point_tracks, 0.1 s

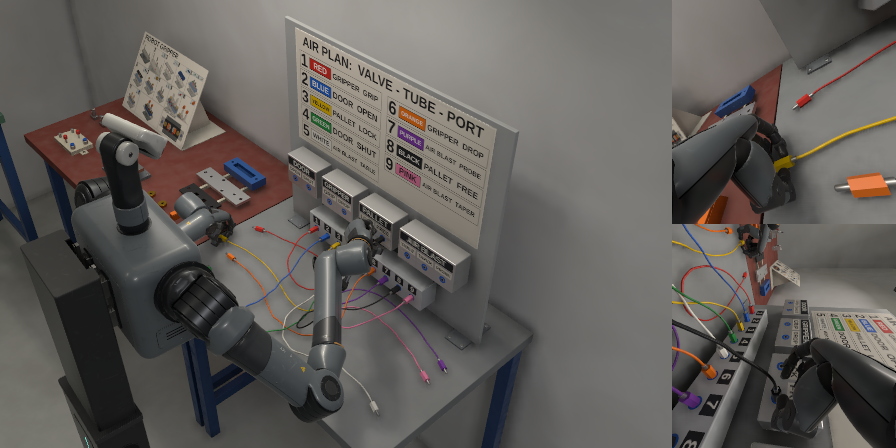R 98 43 1931, 62 10 78, -54 -67 51, 11, tips 17 27 108, 26 65 109, 6 43 74, -13 40 67. L -347 48 2283, 2 77 63, -42 58 -70, 4, tips 17 -30 107, 25 -59 109, 6 -44 75, -13 -40 67. Base. Camera 1485, 0 -77 -63
0: (344.6, 235.5, 1.838)
1: (376.1, 243.5, 1.923)
2: (369.4, 235.4, 1.939)
3: (0.017, 0.027, 0.108)
4: (0.026, 0.065, 0.109)
5: (0.006, 0.043, 0.074)
6: (-0.013, 0.040, 0.067)
10: (217.1, 207.9, 2.207)
11: (219.6, 241.1, 2.275)
12: (223.8, 236.4, 2.292)
13: (0.017, -0.030, 0.107)
14: (0.025, -0.059, 0.109)
15: (0.006, -0.044, 0.075)
16: (-0.013, -0.040, 0.067)
base: (0.000, 0.000, 0.000)

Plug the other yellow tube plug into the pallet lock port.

0: (337.5, 228.8, 1.807)
1: (367.7, 243.4, 1.892)
2: (362.2, 235.3, 1.908)
3: (0.017, 0.028, 0.108)
4: (0.025, 0.064, 0.109)
6: (-0.013, 0.040, 0.066)
10: (216.9, 209.0, 2.209)
11: (219.4, 242.0, 2.277)
12: (223.4, 237.6, 2.293)
13: (0.018, -0.031, 0.106)
14: (0.025, -0.057, 0.107)
15: (0.006, -0.044, 0.073)
16: (-0.013, -0.040, 0.065)
